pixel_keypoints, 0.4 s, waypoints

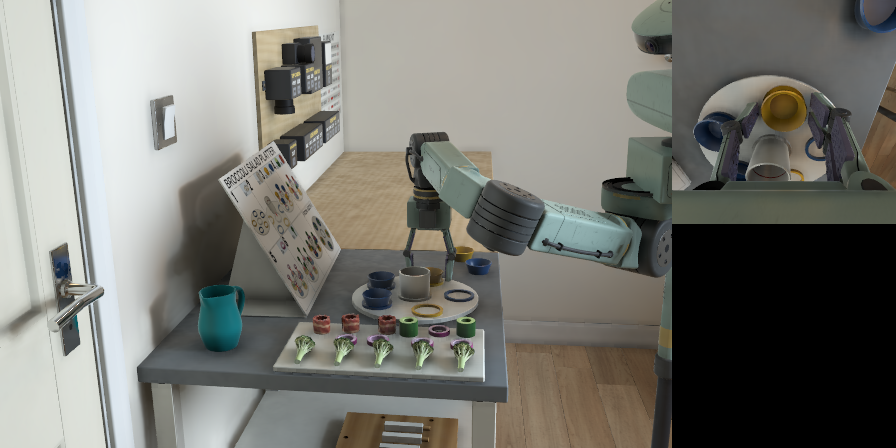R 190 93 1562, 3 96 26, 98 3 -22, 64. Base. Camera 545, -3 -96 -26

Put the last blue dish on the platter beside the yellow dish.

R592471498570556498615558498 B499500500
